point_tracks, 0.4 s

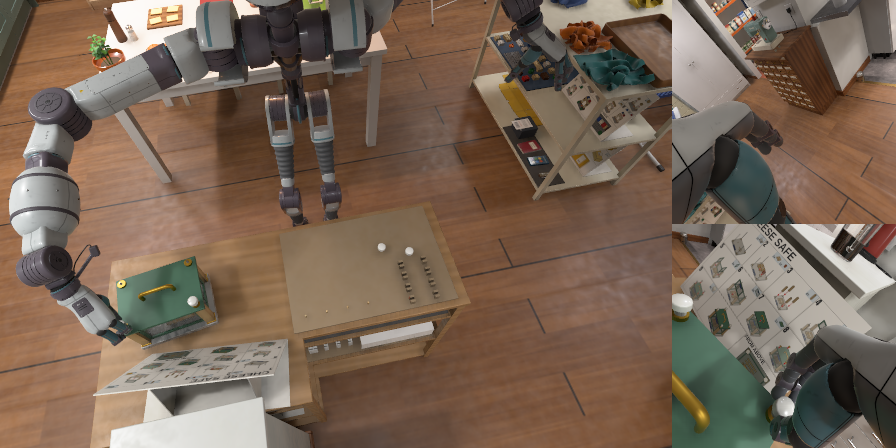R -595 279 1058, 3 50 86, 60 68 -41, 18, tips 20 36 153, 34 75 155, 9 75 154. L 604 -436 1172, 5 51 86, -96 -21 18, 119, tips 22 14 152, 30 -130 154, 6 -130 154. Base. Camera 1210, -4 -52 -86
0: (94.1, 311.0, 0.955)
1: (116.4, 318.8, 1.066)
2: (121.5, 329.8, 1.050)
3: (0.020, 0.036, 0.153)
4: (0.034, 0.075, 0.155)
5: (0.009, 0.075, 0.154)
10: (550.2, 44.0, 1.069)
11: (509.4, 76.7, 1.184)
12: (557.5, 83.2, 1.159)
13: (0.022, 0.014, 0.152)
14: (0.030, -0.130, 0.154)
15: (0.006, -0.130, 0.154)
base: (0.000, 0.000, 0.000)

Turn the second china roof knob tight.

0: (93.9, 310.6, 0.955)
1: (119.5, 320.1, 1.064)
2: (118.4, 328.6, 1.052)
3: (0.023, 0.050, 0.150)
4: (0.032, 0.067, 0.152)
5: (0.009, 0.071, 0.152)
10: (550.3, 44.0, 1.068)
11: (509.5, 76.7, 1.184)
12: (557.6, 83.1, 1.159)
